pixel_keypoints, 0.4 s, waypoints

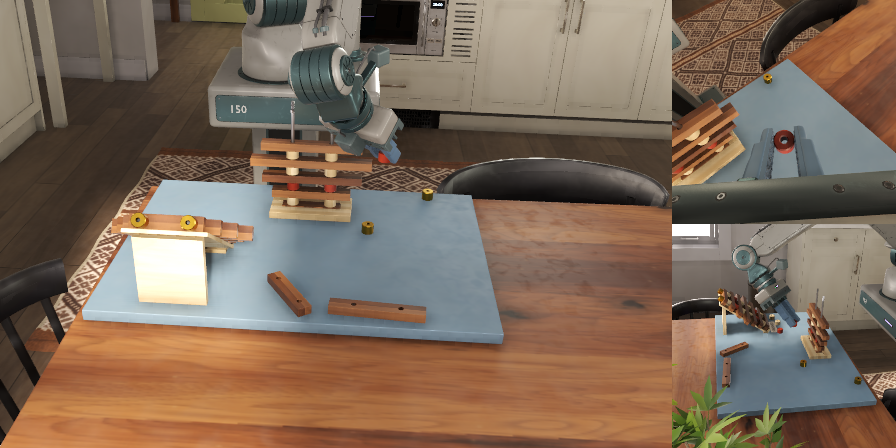R 77 -113 1149, 43 37 82, 78 31 -55, 20. Camera 1402, 3 -88 -48

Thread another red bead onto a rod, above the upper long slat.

R492269515504323517516326531
